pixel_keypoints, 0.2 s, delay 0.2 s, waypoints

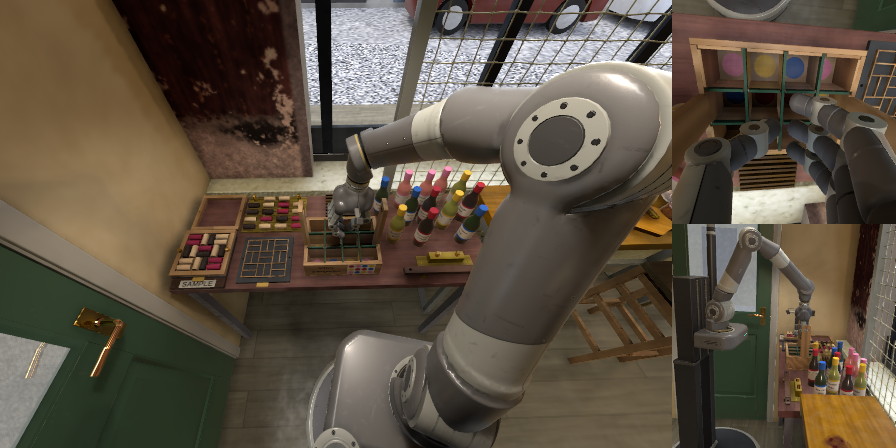R 31 4 774, -13 60 79, -99 -5 -12, 7, tips 0 -16 175, 30 14 178, 0 14 178, -30 14 178. Base. Camera 1663, 0 -60 -80

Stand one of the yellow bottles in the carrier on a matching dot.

R537404366533456384520454382t500498501i500501500m500501500r500501500 B500500500
